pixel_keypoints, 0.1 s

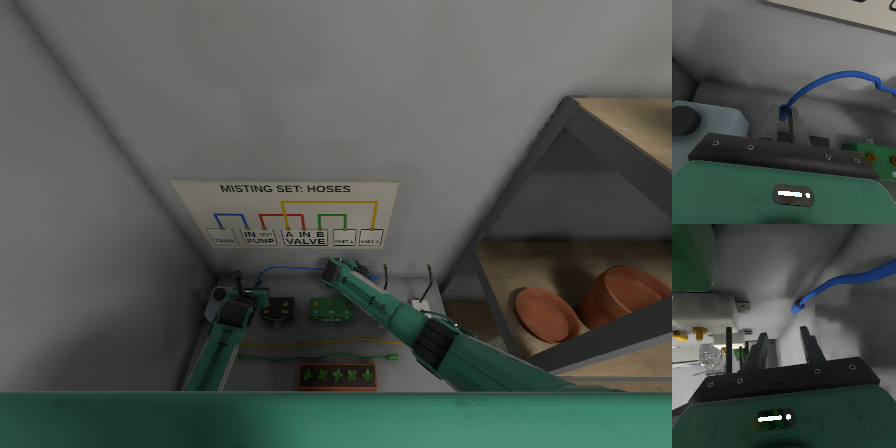R 134 208 947, 67 26 70, -36 -71 61, 46. L -264 210 865, 0 -16 99, 100 1 0, 15. Base. Head 0 49. Camera 1705, 0 -65 -76

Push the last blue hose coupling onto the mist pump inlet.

R515575500538592500530570500 L411613501426589500420589500 B500500500 E501500
